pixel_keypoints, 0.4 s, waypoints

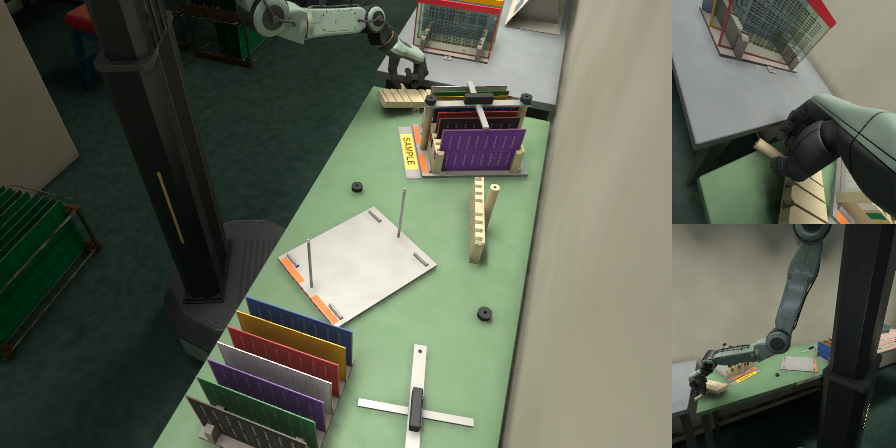R 219 -440 1575, 6 71 70, 96 -22 14, 29, tips 19 32 149, 31 80 150, 8 80 150, -14 49 80. Base. Camera 901, -1 -68 -73

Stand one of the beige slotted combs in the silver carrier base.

R569248514562303514574299513t500500500i500500500m500500500r500500500
